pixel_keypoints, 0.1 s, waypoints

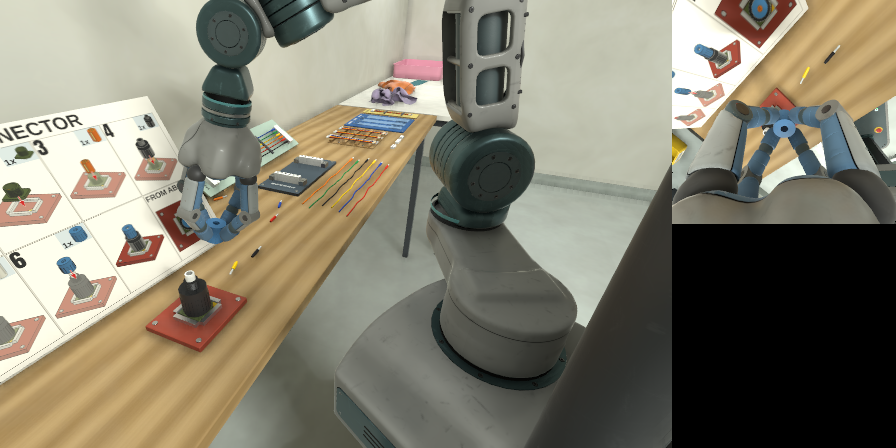R -180 1 535, -24 84 48, 88 40 -26, 23, tips 0 -21 157, 22 0 157, 0 21 157, -20 0 157. Base. Camera 405, 1 -86 -51

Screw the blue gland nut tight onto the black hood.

R346420404343537411360545422t500509496i485500493m500485492r515500492 B500500500
